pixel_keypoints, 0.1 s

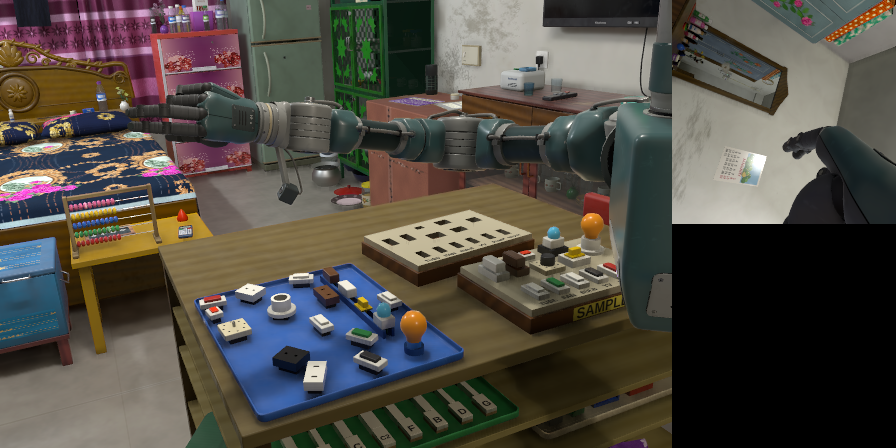R -249 -133 863, -99 1 13, -13 -4 -99, 96, tips 15 -12 123, 24 105 124, 6 106 125, -10 40 66, -22 39 60. Base. Camera 528, -6 -94 -33

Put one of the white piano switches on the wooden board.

R388356560354431573298377613t500500500i500500500m499500500r500500500l500500500 B500500500
